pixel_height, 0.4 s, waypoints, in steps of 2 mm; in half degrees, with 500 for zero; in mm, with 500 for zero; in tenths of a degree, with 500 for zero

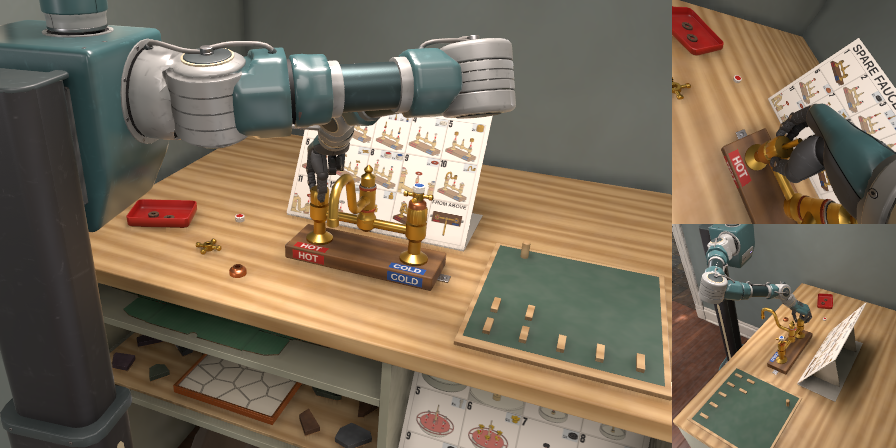R -24 512 1174, -1 100 -1, -21 1 98, 29, tips 16 25 124, 24 68 125, 5 69 125, -10 43 56, -22 42 51. Base. Camera 1512, 1 45 89, 100 -2 0

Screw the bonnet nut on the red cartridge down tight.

R319190499499549499485t504534487i497482494m500484494r500499500l501499501 B500500500
